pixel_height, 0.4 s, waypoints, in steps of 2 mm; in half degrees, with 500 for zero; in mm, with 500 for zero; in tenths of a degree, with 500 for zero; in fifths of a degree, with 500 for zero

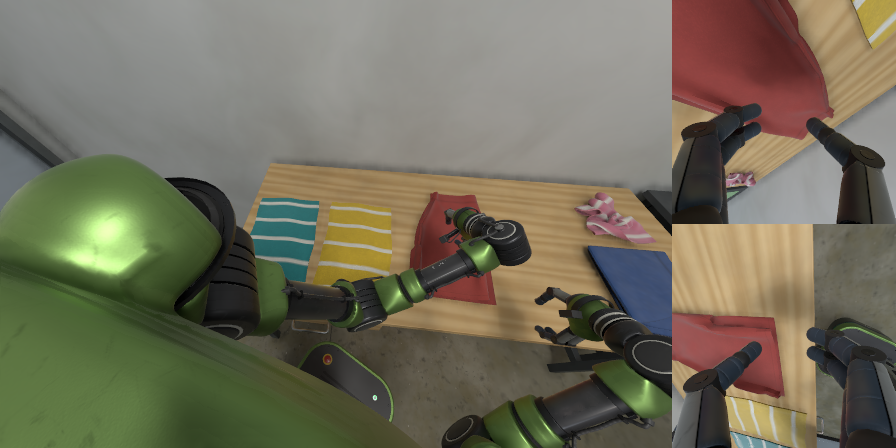R 524 597 141, 5 97 25, -14 26 -96, 49, tips 0 -34 146, 12 33 147, -12 33 147. L 374 588 393, 21 89 40, -44 -28 85, 49, tips 0 34 146, 12 -33 147, -12 -33 147. Base. Head 34 54. Camera 1559, 0 81 58, 100 0 0

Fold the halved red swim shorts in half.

R543315481500500500501t500500500i500500500m500501500 L466235486500507500501t500500500i500500500m500500500 B497498526
